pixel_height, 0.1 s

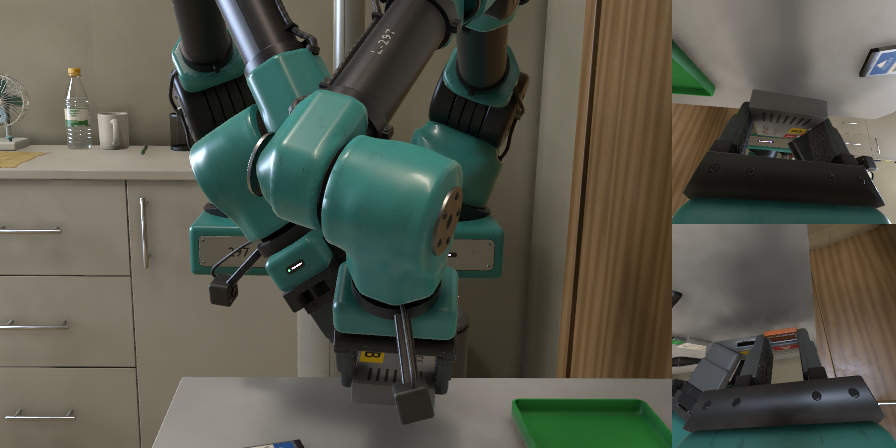R 19 273 713, 55 83 -7, 13 0 99, 33. L 54 278 633, 5 86 50, -99 -2 13, 69. Camera 345, 0 23 97, 100 -1 0

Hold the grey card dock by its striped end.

R357326072500501499468 L391364068500498501490
